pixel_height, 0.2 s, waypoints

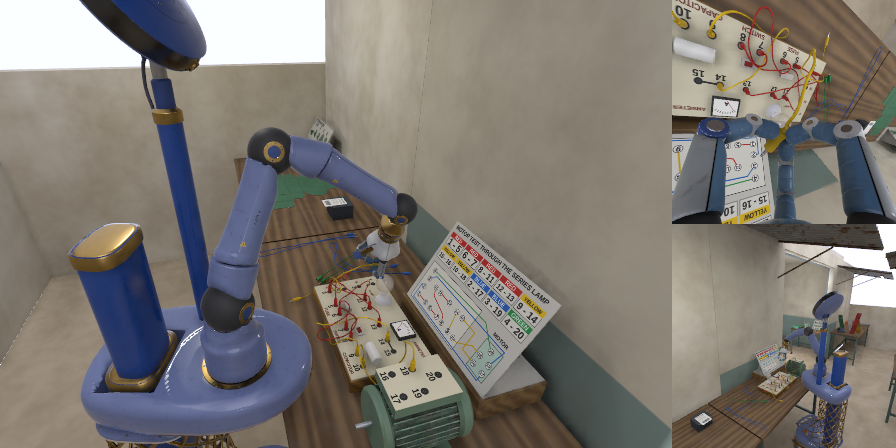R 108 621 889, -19 90 38, -7 -40 91, 6, tips 0 -14 130, 7 7 129, -7 7 129. Base. Camera 909, 0 48 88, 100 -1 0

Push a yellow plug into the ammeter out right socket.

R379306188500489554494t500509495i492490491m507491492 B500499500
